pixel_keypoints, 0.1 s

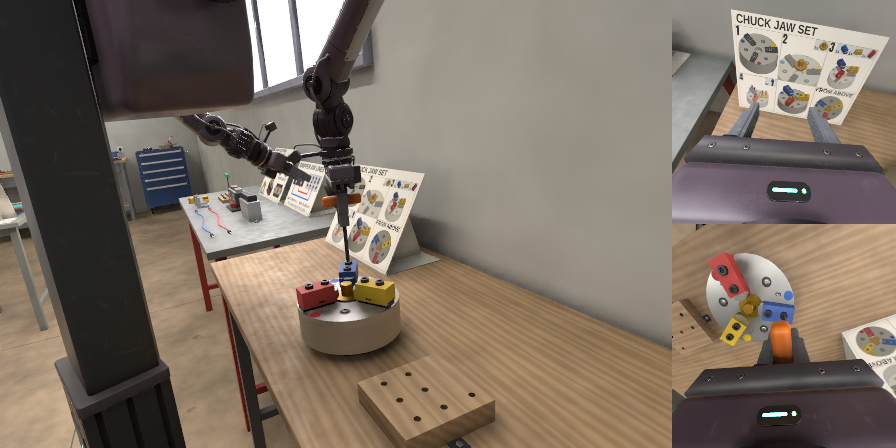R 16 -10 901, 10 96 26, -12 -25 96, 17. L -106 -141 1243, 75 37 55, 53 17 -83, 70. Base. Camera 1232, -10 -96 -26

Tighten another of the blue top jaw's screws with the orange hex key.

R501413502508497512506493493 L430401500 B500500500
